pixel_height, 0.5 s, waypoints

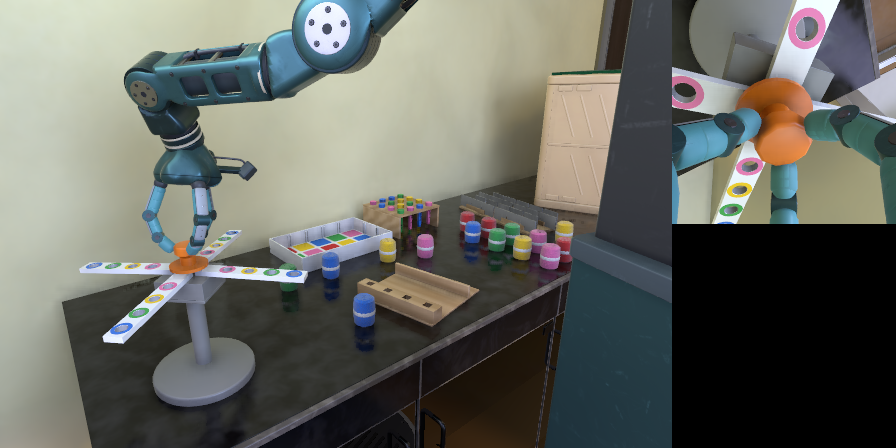R -244 237 632, -9 97 -24, -32 -26 -91, 32, tips 0 -26 152, 20 12 151, -21 12 151. Base. Camera 475, -1 32 95, 100 4 0

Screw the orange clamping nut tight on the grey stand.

R186243239499613500485t500511496i489493494m513493494 B500500500
